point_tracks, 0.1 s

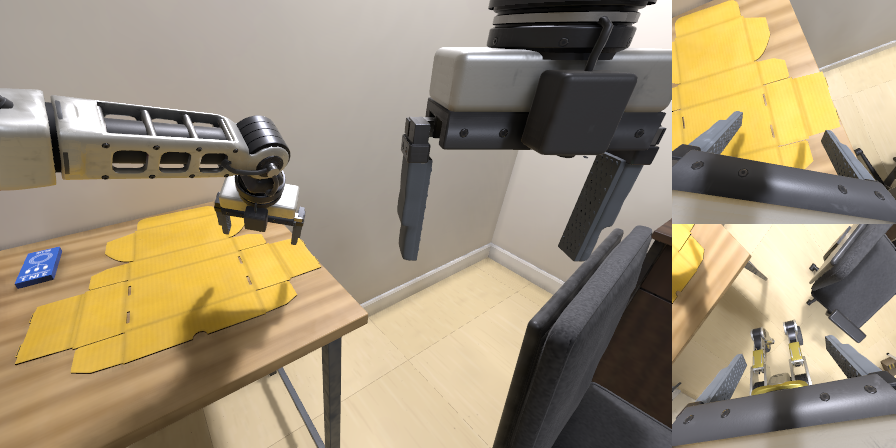R 114 11 230, 0 86 51, 100 0 -1, 110. L -134 14 573, -19 52 83, 98 16 12, 110. Base. Head 0 31. Camera 409, 0 -86 -51
0: (549.7, 49.4, 0.169)
1: (402.3, 238.5, 0.230)
2: (583.3, 239.4, 0.229)
10: (259.7, 190.1, 0.473)
11: (296.2, 236.6, 0.580)
12: (223.3, 225.0, 0.565)
base: (0.000, 0.000, 0.000)
head: (0.008, 0.534)

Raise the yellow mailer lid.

10: (259.8, 190.2, 0.473)
11: (296.4, 236.7, 0.580)
12: (223.4, 225.2, 0.565)
base: (0.003, 0.000, 0.003)
